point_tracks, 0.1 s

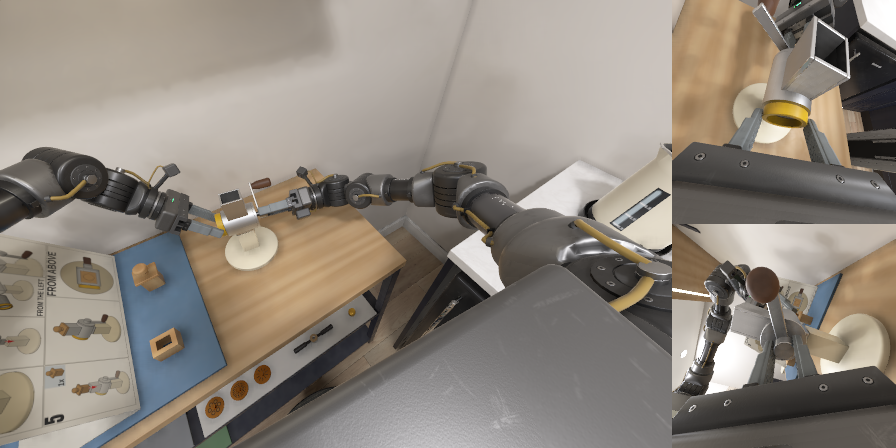R -187 -31 670, -92 30 -24, -21 14 97, 25. L -293 3 637, 72 33 61, 40 52 -76, 58. Base. Camera 631, 0 -63 -77
0: (306.9, 198.3, 0.699)
1: (262.3, 209.4, 0.648)
2: (263.3, 212.6, 0.692)
10: (160.4, 206.0, 0.564)
11: (216.5, 232.8, 0.607)
12: (214.9, 216.3, 0.666)
base: (0.000, 0.000, 0.000)

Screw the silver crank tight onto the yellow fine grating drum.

0: (306.2, 198.6, 0.698)
1: (261.2, 208.8, 0.661)
2: (262.8, 213.8, 0.678)
10: (161.5, 206.0, 0.564)
11: (217.4, 231.6, 0.611)
12: (215.9, 217.3, 0.663)
